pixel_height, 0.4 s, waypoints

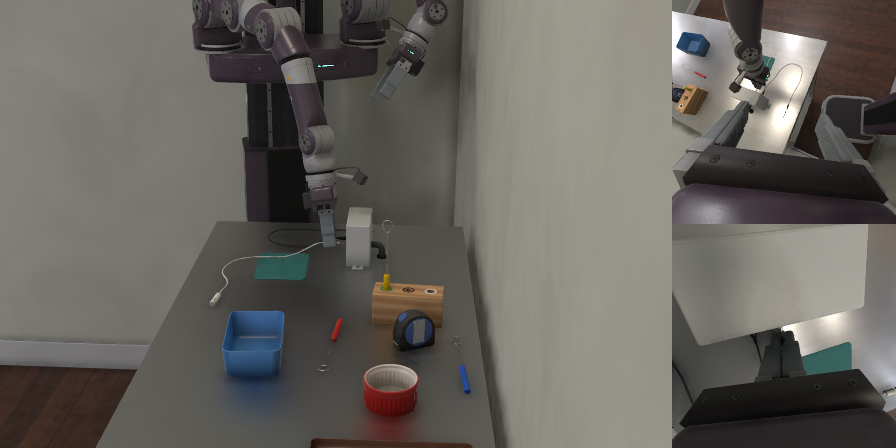R -16 781 1893, 12 96 -26, -7 -25 -97, 6. L 105 501 2112, -54 77 -35, -16 31 94, 94. Base. Camera 817, 0 36 93, 100 0 0

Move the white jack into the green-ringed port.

R330240035500500500494 L381093316500500500500 B500500500
